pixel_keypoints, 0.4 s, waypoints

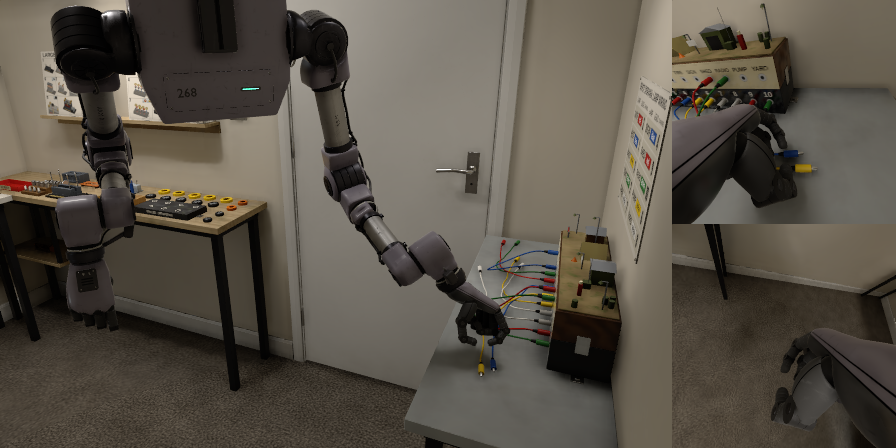R -463 189 971, -20 67 71, 37 73 -58, 10, tips 15 29 108, 22 64 110, 5 43 74, -11 40 66, -27 38 59. L 303 255 998, -1 100 -5, -99 -2 -14, 10, tips 16 -29 108, 22 -64 109, 5 -43 74, -11 -40 65, -27 -38 60. Base. Camera 646, -3 -93 -35

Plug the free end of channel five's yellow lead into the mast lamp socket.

R264586500272626502273649499t500500500i500500500m500500500r500500500l500500500 L642594519638678519648678519t499500500i500500500m500500500r500500500l500500500 B500500500
